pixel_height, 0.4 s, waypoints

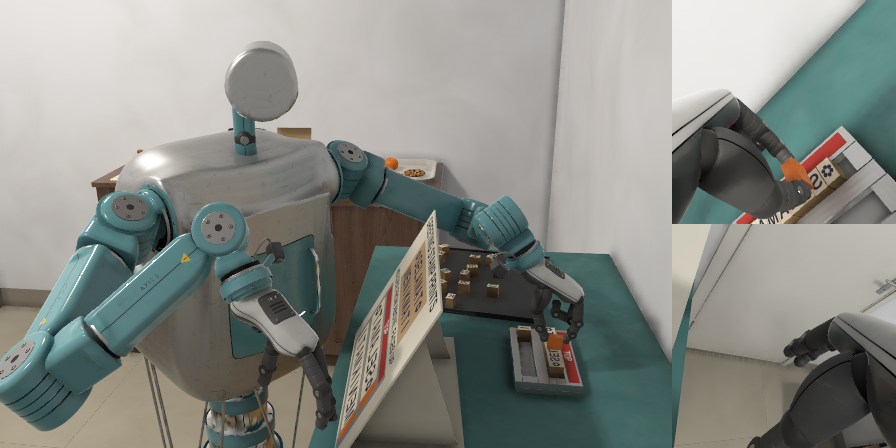R -65 473 732, 0 100 0, 71 0 -71, 96, tips 15 -12 123, 21 106 124, 4 106 125. L 361 568 1042, -2 100 1, -98 -2 22, 9, tips 15 -30 124, 15 -64 125, 7 -45 63. Base. Camera 650, -1 32 95, 100 3 0

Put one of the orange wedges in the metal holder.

R293394176500500500500 L560352069500495499491t501485496i502513496m500500501 B500500500
